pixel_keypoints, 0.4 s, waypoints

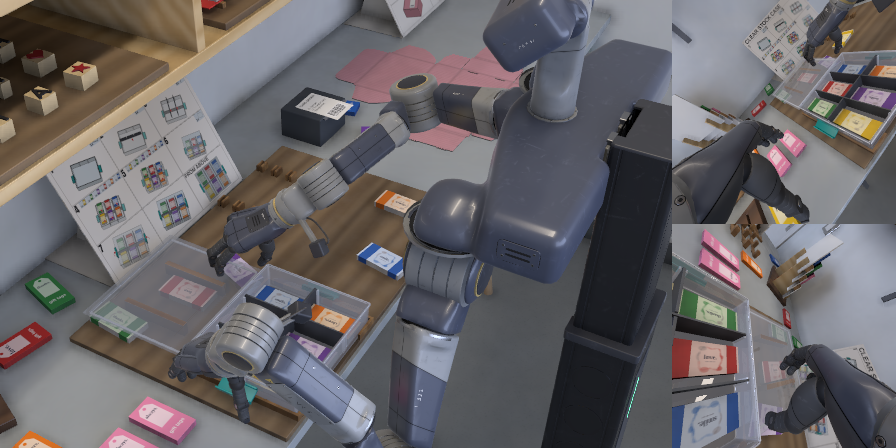R -172 72 1662, -24 55 80, -93 12 -36, 64, tips 15 8 125, 24 87 125, 7 87 125, -10 40 66, -22 39 60. L -169 243 1334, 0 78 62, 64 48 -60, 96, tips 15 12 123, 21 -106 124, 4 -106 125, -13 -107 122, -28 -104 102. Base. Camera 1188, 0 -79 -62

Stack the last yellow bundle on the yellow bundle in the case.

R415450555437519539391511556t500500500i500500500m500500500r500500500l501500500 L378659500 B500500500
